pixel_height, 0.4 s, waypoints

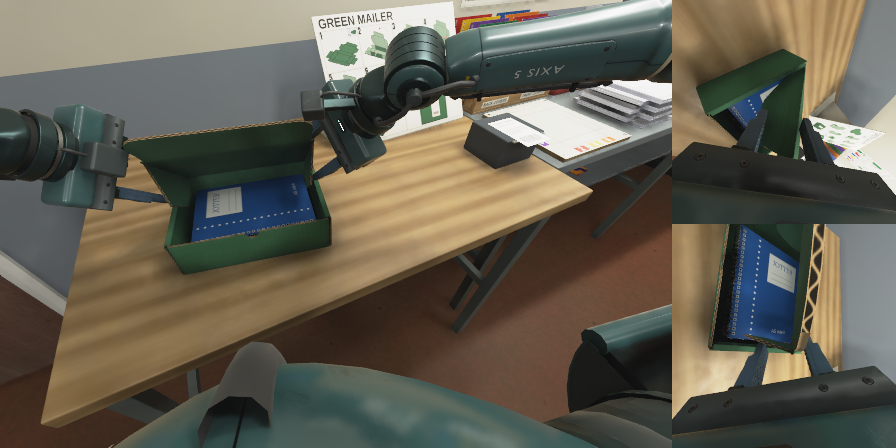R -39 255 393, -58 73 35, -46 -65 60, 47. L -258 253 336, 33 73 60, 10 -66 75, 47. Base. Head -14 46. Camera 397, 0 72 69, 100 0 0

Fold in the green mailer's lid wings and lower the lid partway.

R317165132496502498531 L122157188488490504498 B500500500 E501499
